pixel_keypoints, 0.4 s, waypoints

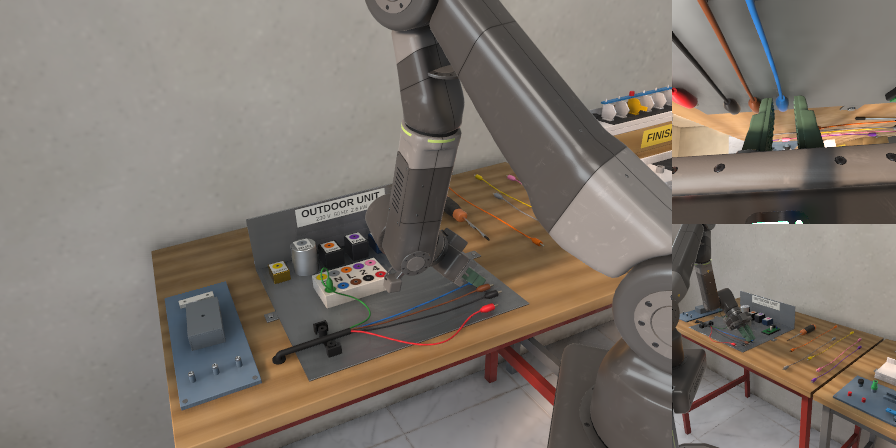R 249 96 928, 71 44 55, -41 -39 83, 19. Base. Camera 1333, -10 -88 -46

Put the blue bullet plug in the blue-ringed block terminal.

R595537500639582509631574492 B500500500
